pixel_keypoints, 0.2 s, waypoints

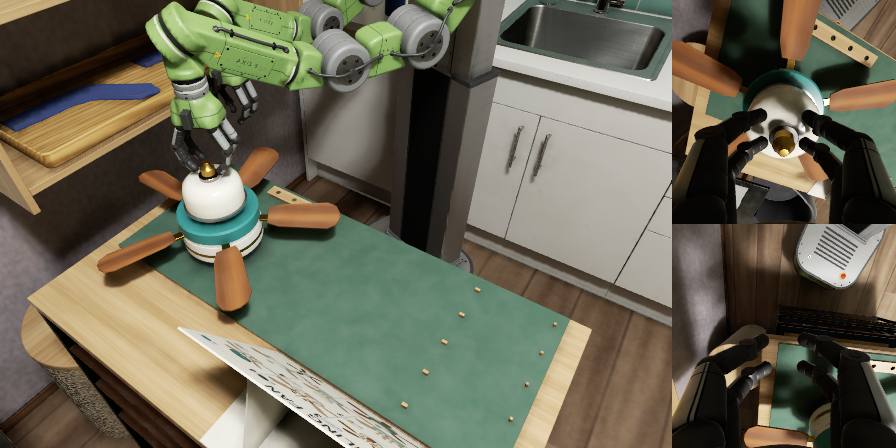R -249 -277 1237, 3 72 69, 89 29 -35, 31, tips 18 -24 146, 18 23 146, -18 23 146, -18 -23 146. L -245 -122 961, 4 72 69, 98 12 -17, 38, tips 18 27 147, 18 -27 146, -18 -27 146, -18 26 146. Base. Camera 786, -3 -72 -69

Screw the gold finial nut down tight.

R392267500393332499408337501t500500500i500500500m500500500r500500500 L350327496372402511358415481t500490499i500511499m500510499r500490499 B500501500
